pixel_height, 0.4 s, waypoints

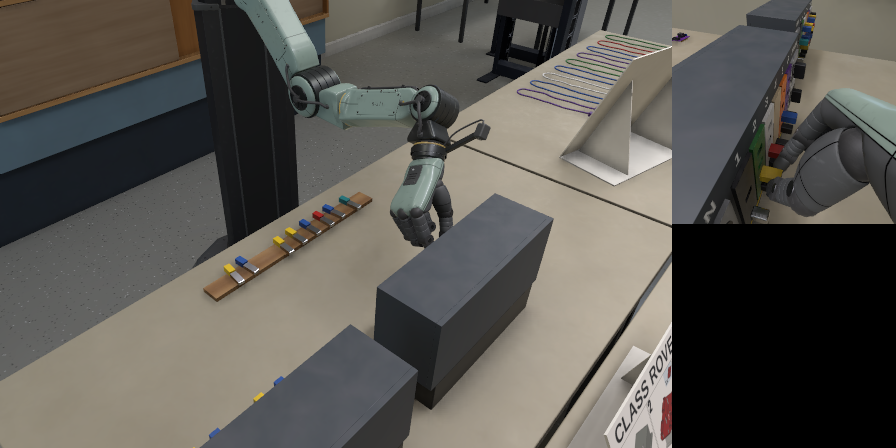R 187 635 760, 36 86 -35, -73 3 -69, 2, tips 19 39 149, 22 68 151, 8 54 76, -14 52 67. Base. Camera 754, 0 60 80, 100 0 0

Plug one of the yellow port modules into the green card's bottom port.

R439250119500500500503t500498500i499503499m500500500r500500500
